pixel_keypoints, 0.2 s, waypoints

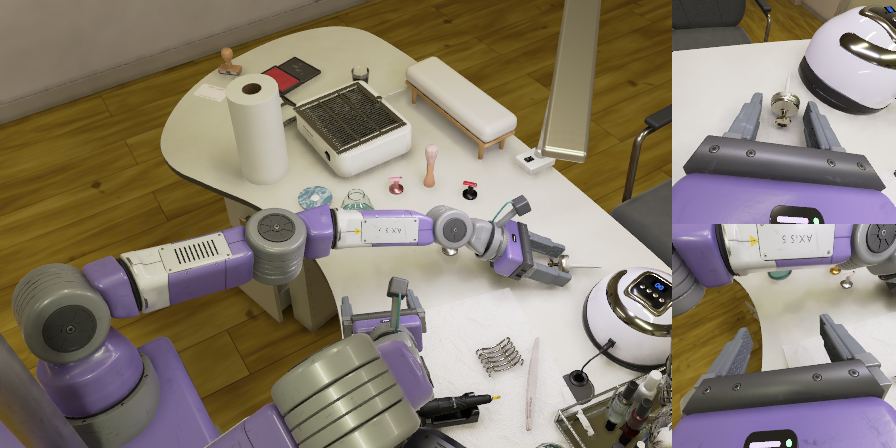R 67 126 1029, -6 -32 95, 99 -11 3, 91. L 397 72 1164, 93 30 23, -7 73 -68, 56. Camera 939, -5 -68 -73

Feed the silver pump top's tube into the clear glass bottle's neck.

R552674501506624501576612500 L663531503724586503717537503
